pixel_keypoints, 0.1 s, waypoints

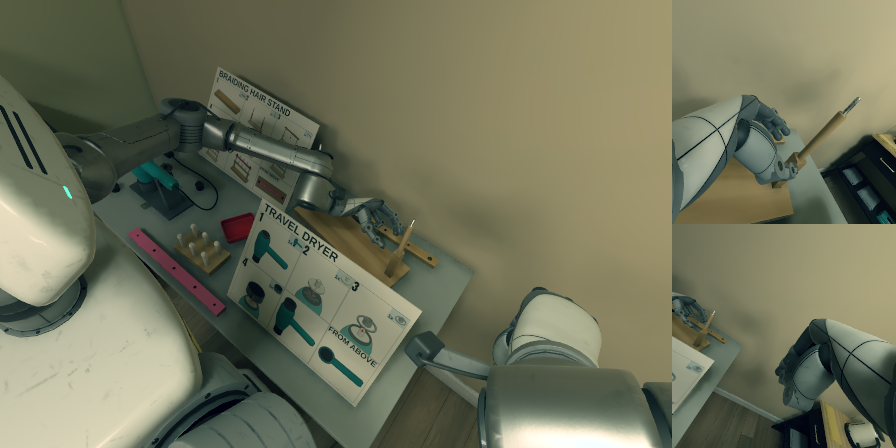R 204 143 403, 11 52 85, 65 -68 33, 0, tips 23 48 87, 19 51 134, 6 47 80, -10 43 71. L 138 31 892, 58 82 5, -68 51 -52, 45, tips 14 -20 134, 25 -81 136, 7 -82 135, -11 -43 71. Base. Camera 861, 11 -61 -78

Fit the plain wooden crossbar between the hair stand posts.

R715636499668692500676671499t500500500i500500500m500500500r500500500 L527433461543504476558484477t500500500i500500500m500500500r500500499 B500499500
